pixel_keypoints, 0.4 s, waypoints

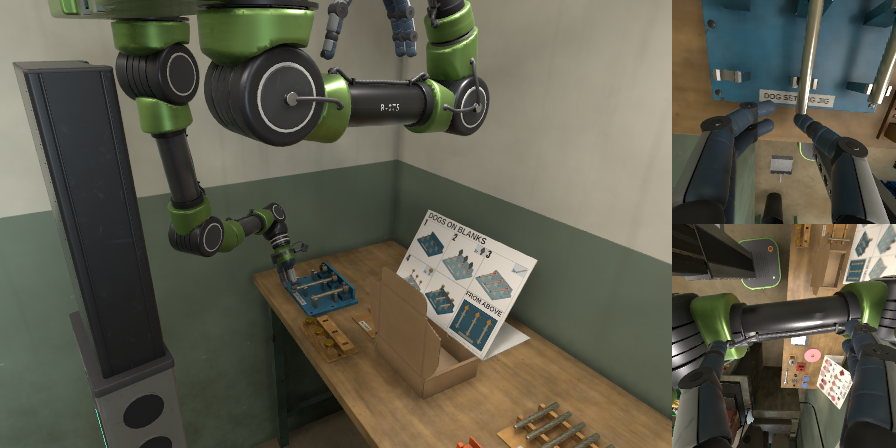R 49 -257 635, 0 92 39, 80 -24 55, 126, tips 0 -75 146, 12 74 147, -12 74 147. L -147 201 1424, 12 89 45, 47 34 -81, 20, tips 0 20 146, 12 -18 147, -12 -18 146. Base. Camera 1642, 0 -92 -39

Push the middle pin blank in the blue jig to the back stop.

R535115499492236499568235499 L454541507463592507458583507t500500500i500500500m500500500 B500500500
